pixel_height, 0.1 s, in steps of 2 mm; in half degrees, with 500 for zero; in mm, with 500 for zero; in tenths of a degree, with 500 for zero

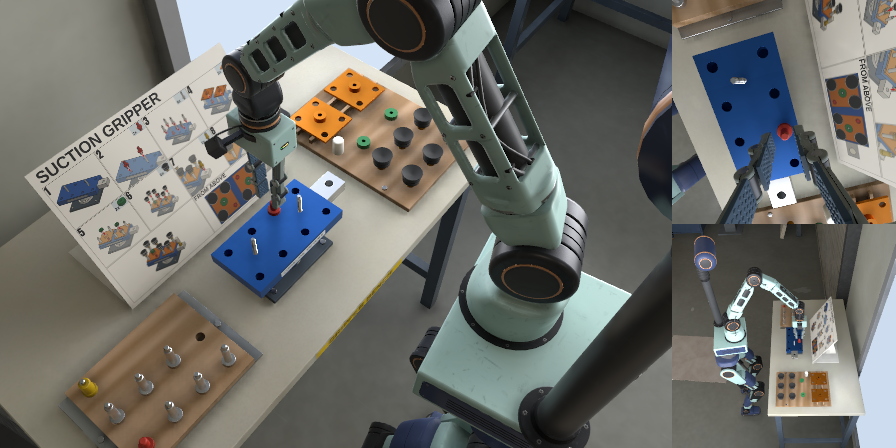R -113 846 662, -1 100 0, -77 0 63, 28. Base. Camera 1794, 0 82 57, 100 0 0

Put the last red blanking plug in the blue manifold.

R259188494500500500500 B500500500
